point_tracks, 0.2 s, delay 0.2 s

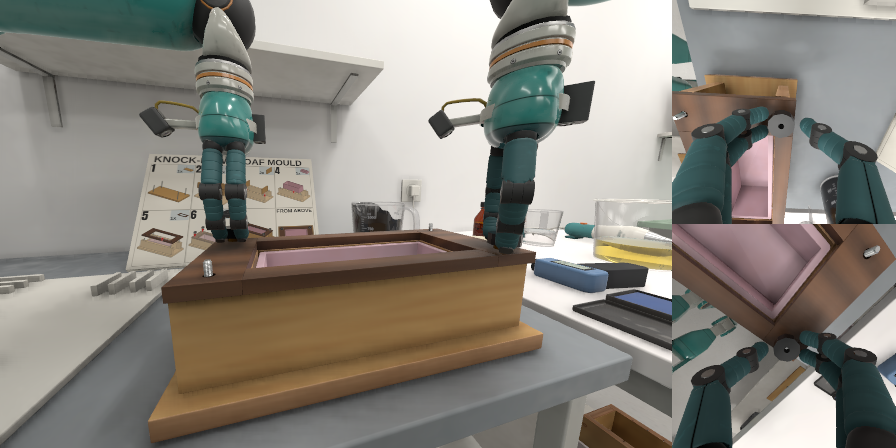R 178 7 236, 0 98 17, 54 -15 83, 34, tips 0 -26 146, 12 25 146, -12 25 147. L -128 1 282, 0 99 14, -26 -14 96, 34, tips 0 27 145, 12 -25 146, -12 -25 147. Base. Head 7 9. Camera 173, 0 -99 -15
0: (519.8, 107.7, 0.215)
1: (506.2, 234.9, 0.214)
2: (502.1, 225.9, 0.258)
3: (0.000, -0.026, 0.146)
4: (0.012, 0.025, 0.146)
5: (-0.012, 0.025, 0.147)
10: (227.2, 123.6, 0.265)
11: (237.1, 221.0, 0.308)
12: (229.4, 227.1, 0.256)
13: (0.000, 0.027, 0.145)
14: (0.012, -0.025, 0.146)
15: (-0.012, -0.025, 0.147)
base: (0.000, 0.000, 0.000)
head: (0.116, 0.150)

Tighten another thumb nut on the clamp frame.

0: (522.5, 107.3, 0.216)
1: (536.4, 234.9, 0.211)
2: (480.9, 225.3, 0.260)
3: (0.000, -0.025, 0.146)
10: (225.3, 122.9, 0.263)
11: (216.0, 222.9, 0.290)
12: (249.8, 225.3, 0.271)
13: (0.000, 0.026, 0.146)
14: (0.012, -0.024, 0.146)
head: (0.114, 0.150)
